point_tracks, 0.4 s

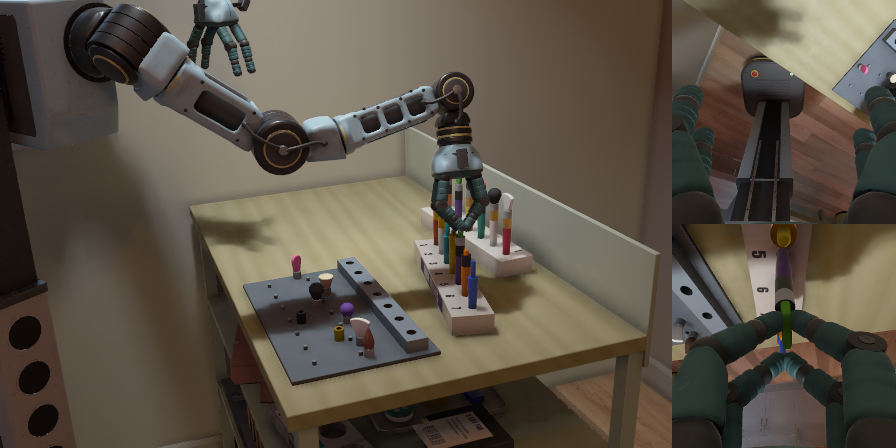R 213 0 1291, 8 100 -1, 99 -8 7, 0, tips 18 -6 129, 19 10 130, -19 4 130, -19 -5 130. L -229 -313 1510, 4 94 35, 78 18 -60, 112, tips 19 66 131, 19 -66 131, -19 -66 131, -19 66 131. Base. Camera 610, -5 -94 -35
0: (454.7, 152.4, 1.291)
1: (454.9, 223.5, 1.290)
2: (466.5, 222.5, 1.291)
3: (0.018, -0.006, 0.129)
4: (0.019, 0.010, 0.130)
5: (-0.019, 0.004, 0.130)
6: (-0.019, -0.005, 0.130)
10: (213.5, 2.1, 1.468)
11: (243.0, 67.1, 1.470)
12: (197.1, 63.0, 1.549)
13: (0.019, 0.066, 0.131)
14: (0.019, -0.066, 0.131)
15: (-0.019, -0.066, 0.131)
16: (-0.019, 0.066, 0.131)
base: (0.000, 0.000, 0.000)

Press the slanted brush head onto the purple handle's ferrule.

0: (454.8, 152.7, 1.292)
1: (451.3, 224.0, 1.289)
2: (470.1, 222.5, 1.292)
3: (0.018, -0.015, 0.130)
4: (0.019, 0.019, 0.131)
5: (-0.019, 0.016, 0.130)
6: (-0.019, -0.016, 0.130)
10: (213.7, 2.3, 1.468)
11: (243.1, 67.2, 1.470)
12: (197.2, 63.2, 1.549)
